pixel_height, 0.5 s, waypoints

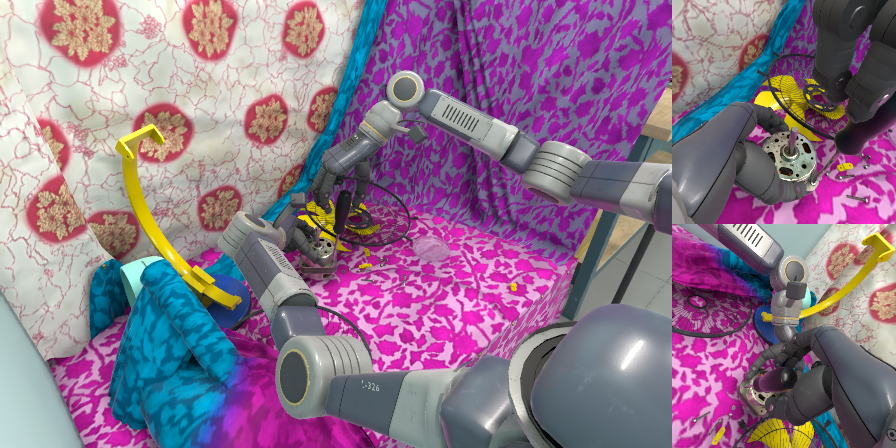R 2 492 741, -10 99 -6, -92 -12 -38, 47, tips 15 16 124, 24 77 125, 6 78 126, -10 40 66, -21 39 60. L -53 614 754, 62 76 18, 28 0 -96, 68, tips 15 -6 125, 24 -88 126, 6 -89 126, -11 -43 56, -22 -42 51. Camera 675, -1 59 81, 100 2 0

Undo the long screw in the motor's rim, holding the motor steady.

R341203183485611493499t500500500i500499500m500500500r500500500l500500500 L315248061500500500485t503457491i499521498m500524496r500500500l501501501
